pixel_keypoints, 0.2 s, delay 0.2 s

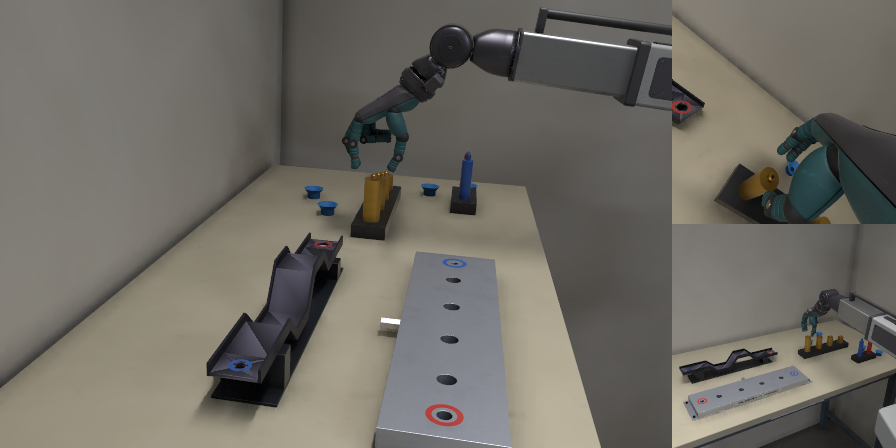R 65 -106 1170, -5 95 31, -97 -11 20, 47, tips 15 17 122, 23 79 123, 6 79 123, -9 31 78, -18 32 70. Base. Camera 1214, 4 -95 -32

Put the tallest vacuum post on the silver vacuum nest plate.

R539321507552426508519422506t500505500i500495500m500496500r500500500l500500501
